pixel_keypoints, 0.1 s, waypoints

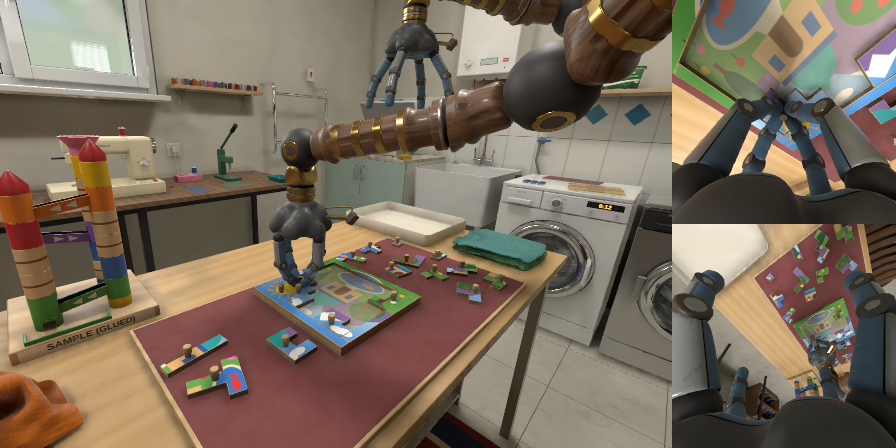R 185 -318 848, -3 95 30, -54 24 -80, 195, tips 0 -110 179, 109 0 179, 0 109 179, -109 0 179. L -79 120 732, -3 95 30, 69 24 -68, 11, tips 0 15 179, 16 0 179, 0 -16 180, -15 0 180. Camera 388, 3 -95 -30

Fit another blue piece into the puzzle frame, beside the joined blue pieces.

R574241499583321499553313499 L464499498470580494459571503t500506500i505500500m500494500r494500500
